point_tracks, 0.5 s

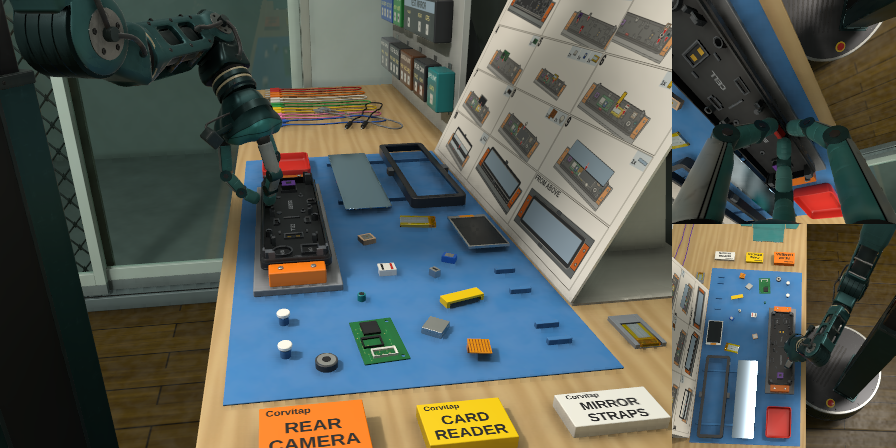R -113 -47 902, 15 90 42, -59 -26 76, 15, tips 0 -17 152, 11 6 151, -15 9 152. Base. Camera 370, -2 -91 -41
0: (245.1, 117.0, 0.852)
1: (267.5, 194.9, 0.888)
2: (256.2, 190.0, 0.915)
3: (0.000, -0.017, 0.152)
4: (0.011, 0.006, 0.151)
5: (-0.015, 0.009, 0.152)
base: (0.000, 0.000, 0.000)

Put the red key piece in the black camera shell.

0: (242.8, 119.0, 0.853)
1: (265.2, 195.1, 0.896)
2: (258.6, 192.4, 0.911)
3: (0.000, -0.015, 0.151)
4: (0.011, 0.006, 0.150)
5: (-0.012, 0.007, 0.151)
